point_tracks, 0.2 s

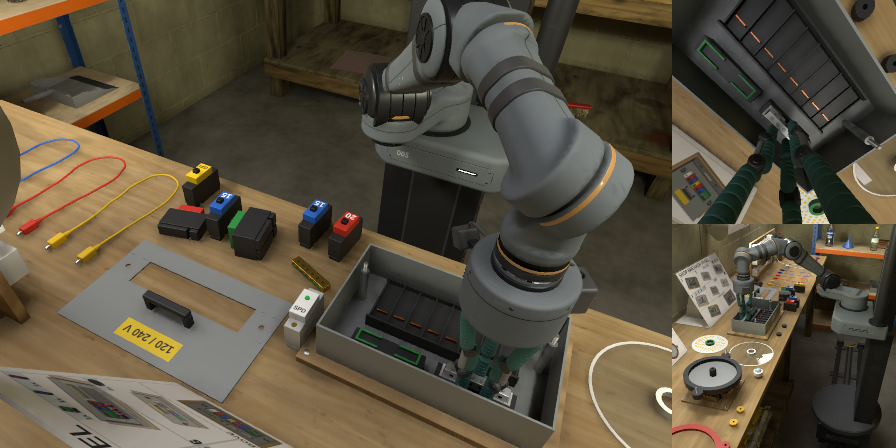R 170 187 558, -3 75 66, 46 -58 68, 19. Camera 1401, 3 -75 -66
0: (502.6, 317.3, 0.479)
1: (472.1, 392.4, 0.545)
2: (480.3, 366.3, 0.572)

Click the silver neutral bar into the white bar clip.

0: (502.8, 316.8, 0.479)
1: (470.6, 397.0, 0.540)
2: (481.8, 361.4, 0.576)
